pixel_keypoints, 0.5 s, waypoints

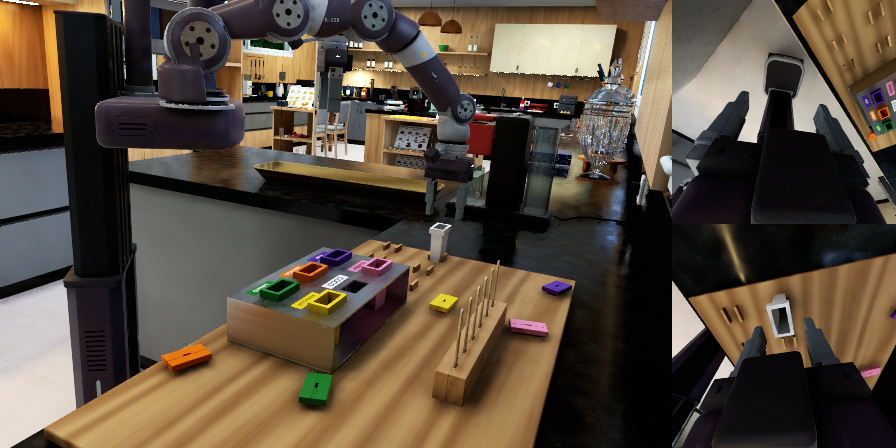R 240 -28 1187, -6 96 27, 88 17 -44, 56. L -16 -272 1231, -6 96 27, 21 27 -94, 94. Base. Camera 404, 6 -96 -27

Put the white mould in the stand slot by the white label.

R610422509587496509620506509 L495241500 B500500500
